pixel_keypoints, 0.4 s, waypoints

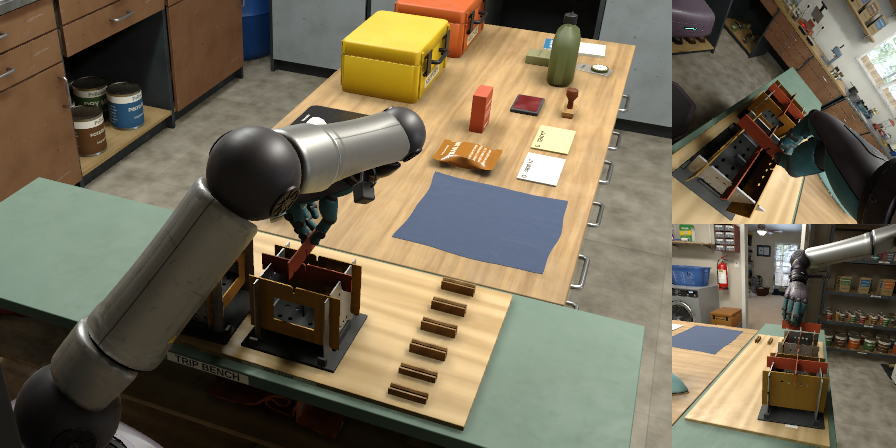R -42 20 1278, -8 77 63, -97 -19 11, 0, tips 15 39 124, 20 52 126, 4 51 123, -13 47 122, -27 49 109. Base. Camera 886, 2 -85 -53

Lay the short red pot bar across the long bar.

R480436505479530504467525504t502516494i499487495m500500500r501497499l500501500 B500499500
